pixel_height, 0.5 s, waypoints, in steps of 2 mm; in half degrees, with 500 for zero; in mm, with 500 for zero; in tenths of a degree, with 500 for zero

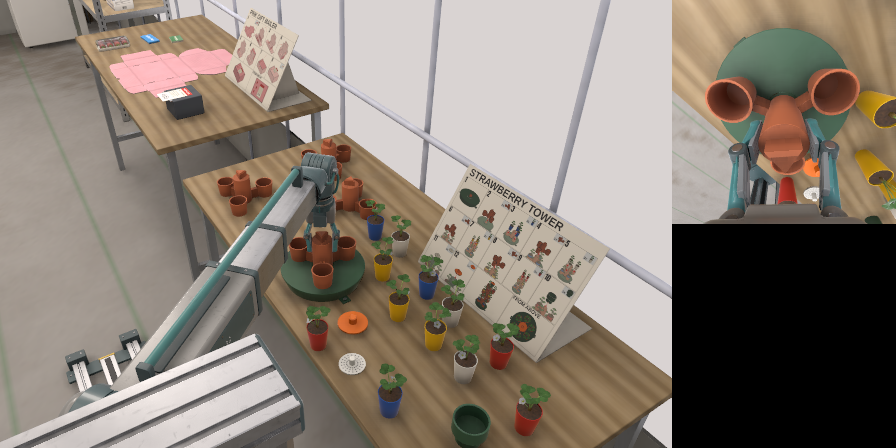R -50 924 1168, 0 100 0, 100 0 -3, 51. Base. Camera 1729, -1 59 81, 100 2 0

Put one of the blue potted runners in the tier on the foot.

R321244402500500500527
